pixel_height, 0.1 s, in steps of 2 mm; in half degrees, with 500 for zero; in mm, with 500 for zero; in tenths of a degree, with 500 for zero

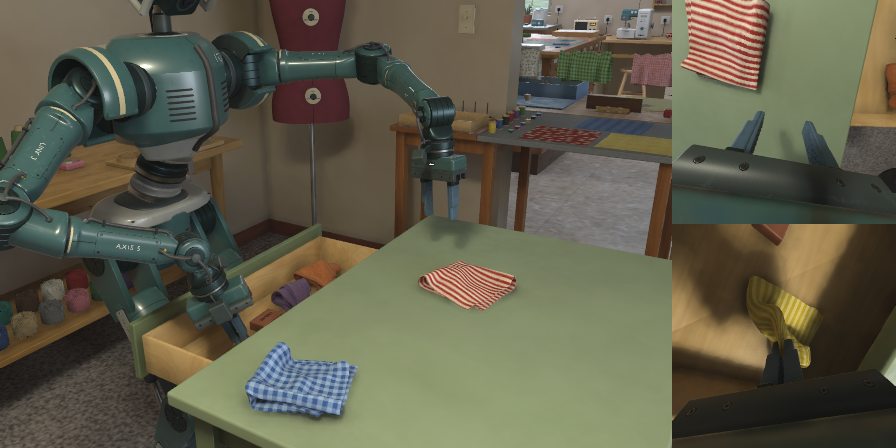R -183 631 1051, 38 92 8, 91 -39 17, 3. L 214 459 1283, 7 99 -9, -67 11 73, 54. Base. Camera 1362, -1 35 94, 100 2 0

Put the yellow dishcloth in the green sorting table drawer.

R238346362499499501497 L440211451500500500500 B500500500
